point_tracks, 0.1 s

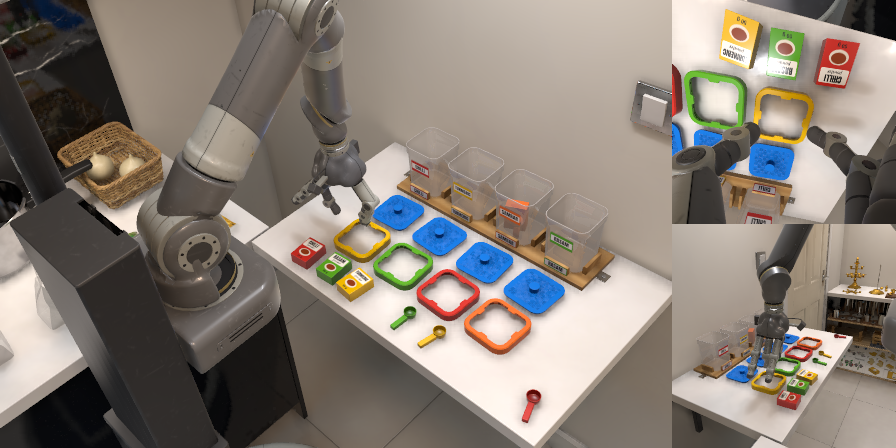R 29 -28 1632, 17 72 67, -79 -30 53, 56, tips 0 -41 176, 30 125 157, 0 38 179, -30 122 160. Camera 1193, -11 -73 -67
0: (339.0, 168.1, 1.552)
1: (362.2, 215.4, 1.612)
2: (334.6, 205.4, 1.652)
3: (0.000, -0.041, 0.176)
4: (0.030, 0.125, 0.157)
5: (0.000, 0.038, 0.179)
6: (-0.030, 0.122, 0.160)

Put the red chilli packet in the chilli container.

0: (315.1, 175.6, 1.567)
1: (337.9, 223.6, 1.624)
2: (312.2, 212.7, 1.667)
4: (0.030, 0.124, 0.157)
6: (-0.030, 0.126, 0.156)
